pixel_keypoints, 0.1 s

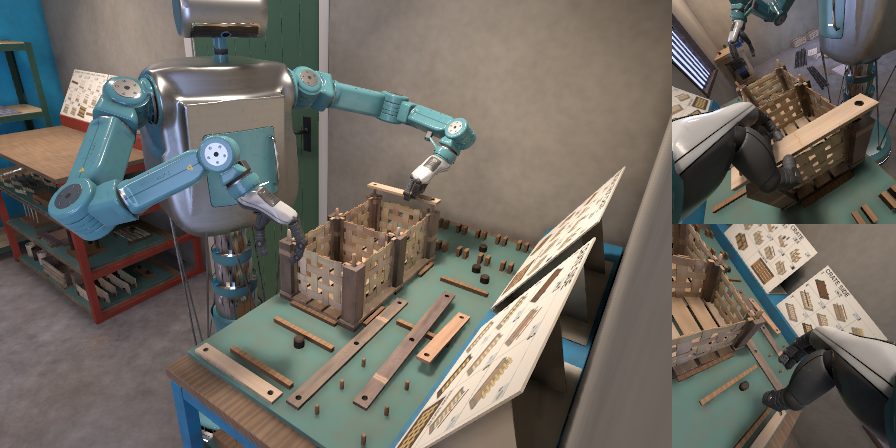R -113 56 870, -2 90 43, 95 14 -26, 50, tips 15 14 125, 21 79 126, 4 79 126. L 216 -72 1248, -25 76 60, 63 -34 70, 14, tips 17 -26 107, 17 -65 108, 6 -45 63. Base. Camera 655, 2 -90 -43

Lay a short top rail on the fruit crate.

R441457500428536499458544501t500500500i500500500m500500500 L590411502576461498572465506t500488494i502513495m500500500 B500500500
